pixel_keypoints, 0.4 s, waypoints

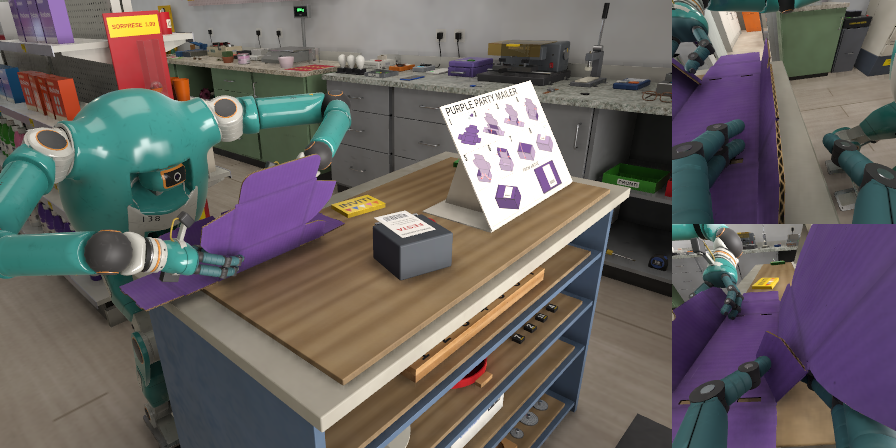R -209 71 996, 67 11 73, 69 27 -67, 24, tips 0 -23 145, 12 22 147, -12 14 146. L -201 -8 1229, -66 70 -26, -55 -22 81, 85, tips 0 52 145, 12 -51 147, -12 -51 146. Base. Camera 513, -5 -91 -41

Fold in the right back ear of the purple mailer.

R338548500389549498399558502i500500499m500495500 L451448500407490504427508501t500500500i500500500m500495500 B500500500
